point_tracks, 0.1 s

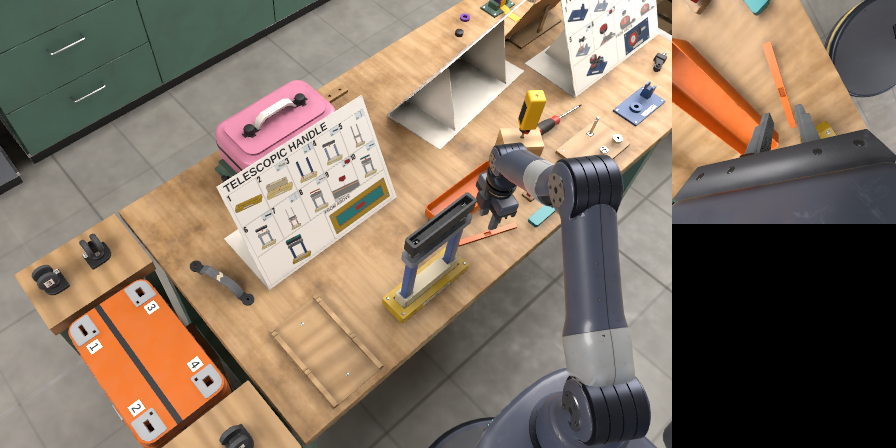R 371 -14 1541, 1 55 84, 34 79 -52, 34. Base. Camera 2189, 0 -55 -84
0: (498.1, 187.9, 1.441)
1: (482.7, 208.8, 1.555)
2: (492.9, 226.0, 1.527)
base: (0.000, 0.000, 0.000)

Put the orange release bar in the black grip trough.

0: (498.4, 189.6, 1.449)
1: (483.1, 210.2, 1.563)
2: (493.2, 227.3, 1.536)
